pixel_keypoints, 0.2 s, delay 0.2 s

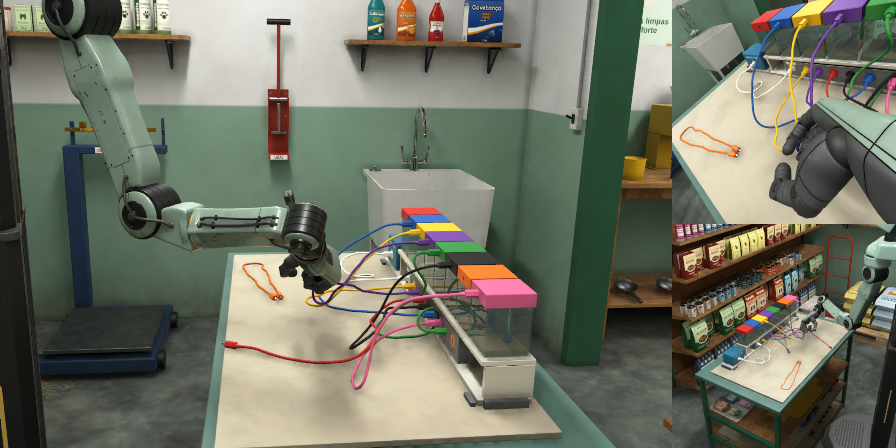R -84 114 1436, -56 46 69, 82 17 54, 5, tips 22 39 129, 24 73 130, 8 52 89, -13 48 79. Base. Camera 595, 2 -97 -24

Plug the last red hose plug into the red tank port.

R457584443428639438441635443t500500500i500500500m500500500r500500499 B500500500
